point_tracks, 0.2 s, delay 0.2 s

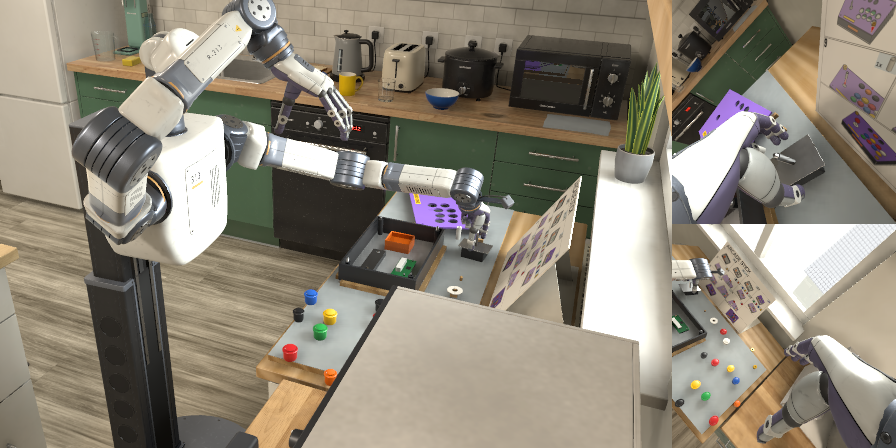R -43 -170 1174, -3 89 45, 100 5 -3, 96, tips 15 -12 123, 21 106 124, 4 106 125, -13 107 122, -28 104 102. L 381 43 1783, -3 89 46, -48 39 -79, 66, tips 15 -6 124, 23 -87 125, 6 -88 125, -10 -40 66, -21 -40 59. Camera 897, 2 -89 -45
0: (311.5, 60.8, 1.120)
1: (278.6, 126.7, 1.176)
2: (343.1, 129.4, 1.172)
3: (0.015, -0.012, 0.123)
4: (0.021, 0.106, 0.124)
5: (0.004, 0.106, 0.125)
6: (-0.013, 0.107, 0.122)
7: (-0.028, 0.104, 0.102)
10: (480.7, 198.7, 1.728)
11: (470.0, 245.3, 1.749)
12: (479.9, 232.4, 1.817)
13: (0.015, -0.006, 0.124)
14: (0.023, -0.087, 0.125)
15: (0.006, -0.088, 0.125)
16: (-0.010, -0.040, 0.066)
17: (-0.021, -0.040, 0.059)

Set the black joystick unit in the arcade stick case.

0: (311.6, 60.8, 1.120)
1: (278.7, 126.7, 1.176)
2: (343.2, 129.4, 1.172)
10: (479.9, 205.8, 1.737)
11: (469.2, 252.1, 1.758)
12: (479.1, 239.0, 1.825)
14: (0.023, -0.088, 0.125)
